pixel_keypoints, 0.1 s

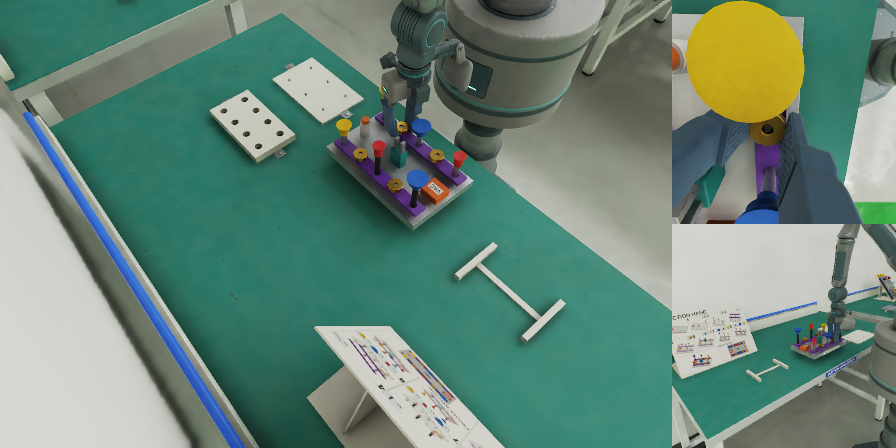R 157 -218 1036, 5 54 84, 92 -36 18, 27. Base. Camera 1652, -3 -54 -84

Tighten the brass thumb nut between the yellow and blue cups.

R576287500562355501578348498 B500500500
